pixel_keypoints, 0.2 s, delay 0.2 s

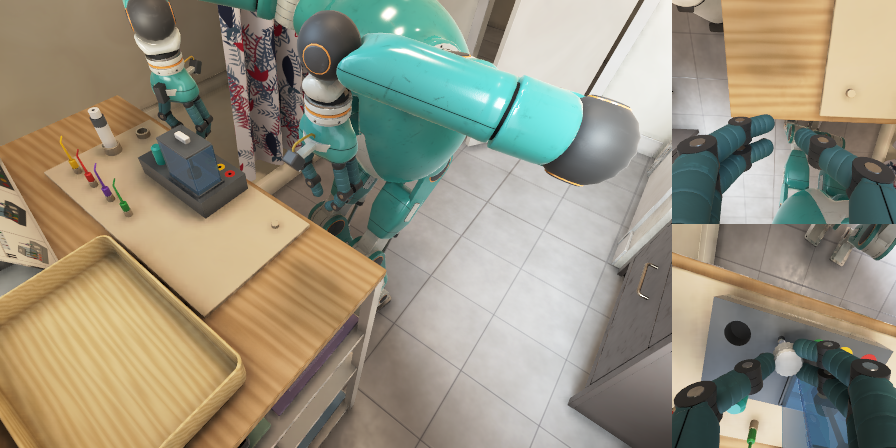R -305 -187 812, -2 65 76, 95 25 -19, 14, tips 0 -15 144, 12 16 146, -12 17 146. L -15 -48 614, -3 65 76, -78 -50 39, 17, tips 0 18 146, 12 -16 147, -12 -16 146. Base. Camera 1451, 4 -65 -76

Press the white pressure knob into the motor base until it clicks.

R337297524351372519359375522t500536476i500467482m500466482 L491360500480444501499463498t500500500i500500500m500499500 B500500500
